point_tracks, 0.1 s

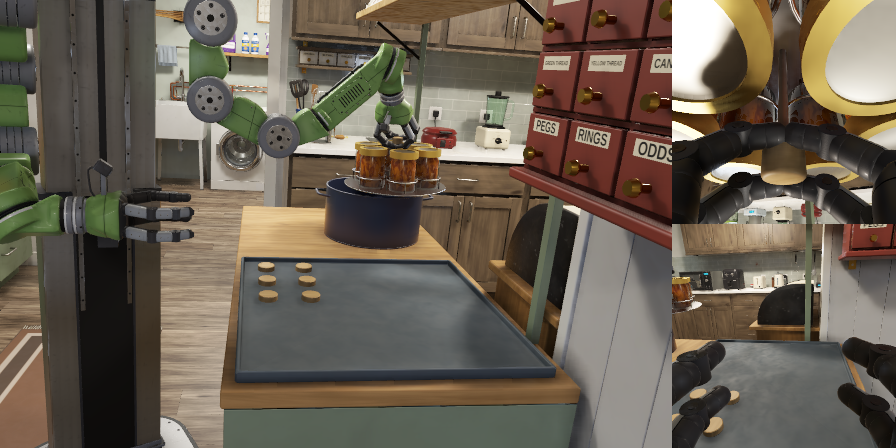R -253 -15 939, 96 -1 28, 27 28 -92, 81, tips 18 -48 147, 18 48 146, -18 48 146, -18 -49 146. L 165 -212 1505, 17 65 74, -92 -17 36, 0, tips 19 6 133, 18 -6 133, -18 -6 132, -18 7 132. Base. Camera 485, 7 -96 -27
0: (105.5, 214.2, 0.905)
1: (182.2, 206.3, 0.986)
2: (183.8, 222.3, 0.893)
3: (0.018, -0.048, 0.147)
4: (0.018, 0.048, 0.146)
5: (-0.018, 0.048, 0.146)
6: (-0.018, -0.049, 0.146)
10: (392.7, 107.5, 1.416)
11: (393.4, 143.0, 1.509)
12: (400.6, 143.9, 1.501)
13: (0.019, 0.006, 0.133)
14: (0.018, -0.006, 0.133)
15: (-0.018, -0.006, 0.132)
16: (-0.018, 0.007, 0.132)
base: (0.000, 0.000, 0.000)

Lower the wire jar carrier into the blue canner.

0: (103.8, 214.1, 0.904)
1: (180.7, 206.0, 0.985)
2: (182.2, 222.0, 0.892)
3: (0.018, -0.049, 0.147)
4: (0.018, 0.049, 0.146)
10: (391.8, 103.7, 1.411)
11: (392.7, 139.7, 1.504)
12: (399.9, 140.5, 1.497)
13: (0.019, -0.001, 0.127)
14: (0.018, 0.002, 0.127)
15: (-0.018, 0.001, 0.127)
16: (-0.018, -0.001, 0.127)
base: (-0.027, 0.011, -0.003)
